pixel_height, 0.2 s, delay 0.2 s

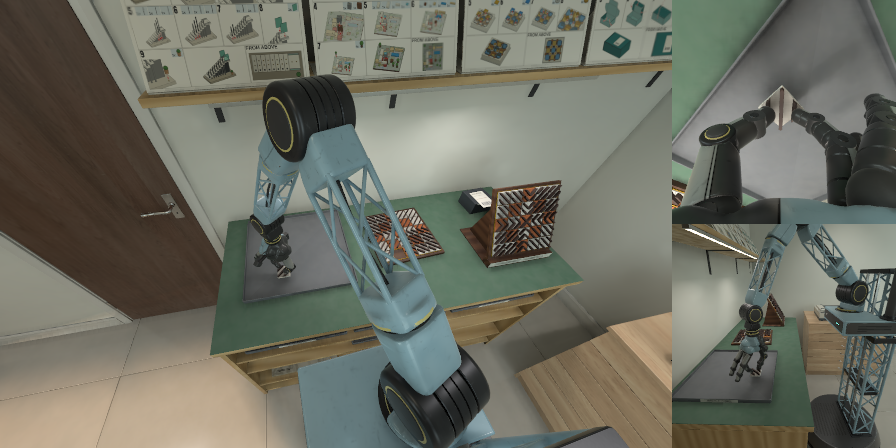R -219 847 554, 0 100 1, -82 0 57, 21, tips 0 -24 176, 30 109 169, 0 20 178, -30 108 169. Base. Head -14 47. Camera 920, 0 73 68, 100 0 0

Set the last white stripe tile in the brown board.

R300259097499499500485t500508497i500489506m500489496r500490506 B500500500
